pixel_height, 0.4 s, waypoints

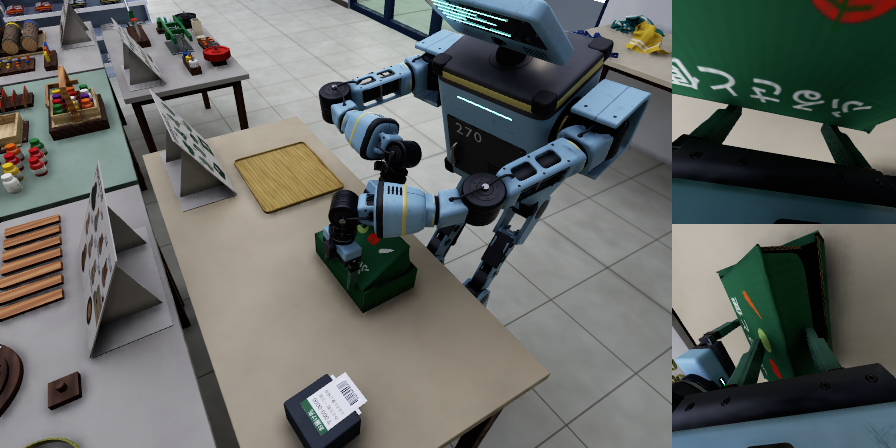R 98 739 811, -32 93 -18, 81 37 46, 55. L 5 813 700, -6 100 -4, 51 -1 -86, 105. Base. Camera 888, 0 68 74, 100 1 0

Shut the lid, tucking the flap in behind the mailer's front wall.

R373225129491500516499 L339269075500501500500 B500501500
